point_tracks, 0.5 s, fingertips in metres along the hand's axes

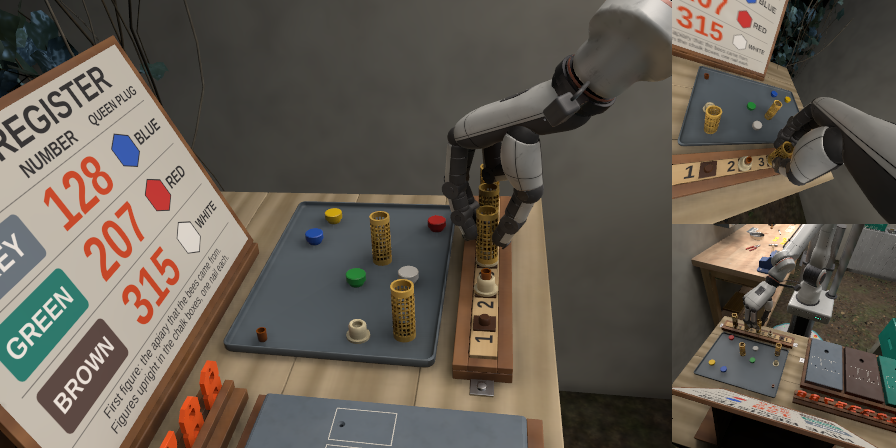R 181 3 807, 3 86 50, -69 -35 63, 14, tips 20 47 176, 33 82 178, 9 83 176, -14 62 79, -32 60 72. Camera 498, -9 -86 -50
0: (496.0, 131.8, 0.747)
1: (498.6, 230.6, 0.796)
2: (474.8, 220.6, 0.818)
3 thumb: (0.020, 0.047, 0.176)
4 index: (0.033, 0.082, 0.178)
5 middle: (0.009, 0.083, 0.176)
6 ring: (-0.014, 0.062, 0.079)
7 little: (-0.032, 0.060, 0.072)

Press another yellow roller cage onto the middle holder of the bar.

0: (496.1, 130.7, 0.746)
1: (494.9, 227.8, 0.800)
2: (480.5, 221.9, 0.813)
3 thumb: (0.025, 0.077, 0.166)
4 index: (0.030, 0.067, 0.172)
5 middle: (0.008, 0.072, 0.171)
7 little: (-0.031, 0.060, 0.072)
